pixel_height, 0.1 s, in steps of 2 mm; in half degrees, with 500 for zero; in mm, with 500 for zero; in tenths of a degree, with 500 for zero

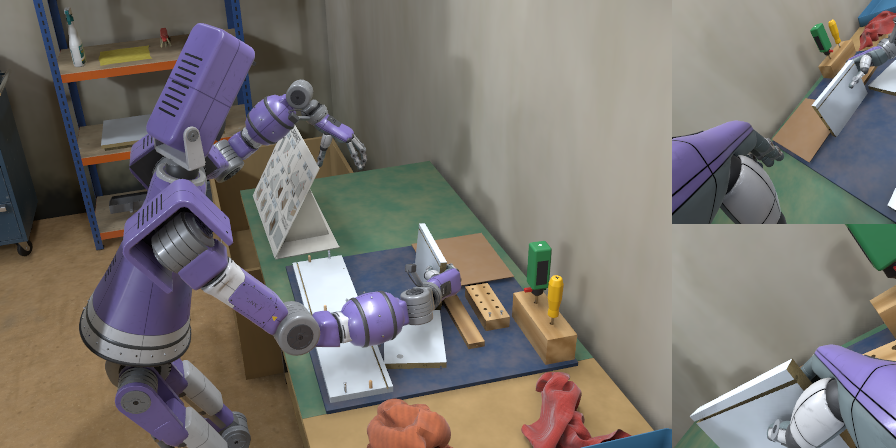R 185 1059 1624, -18 27 95, 98 0 19, 9, tips 17 35 124, 21 59 125, 4 58 124, -12 57 121. L -44 895 1931, 0 100 0, -97 0 24, 96, tips 15 13 123, 21 -104 125, 4 -106 125, -13 -107 122. Base. Camera 1999, -3 49 87, 100 6 0

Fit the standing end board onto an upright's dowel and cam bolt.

R435268470500500500491t505547470i498470484m501486493r501494498 L339163552500500500499t500500500i500498499m500500500r500500500 B500500500
